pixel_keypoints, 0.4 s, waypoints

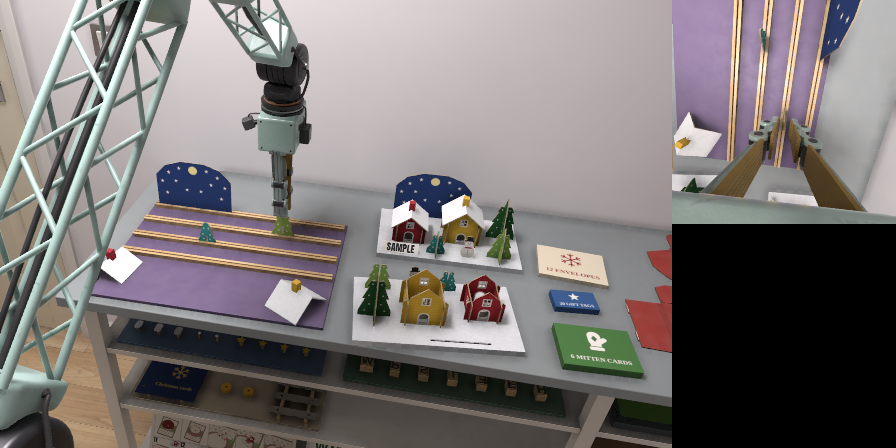R -125 -47 1369, -5 82 57, 15 -56 82, 22. Camera 857, 5 -82 -57

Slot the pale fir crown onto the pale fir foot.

R446404502445475509447467496
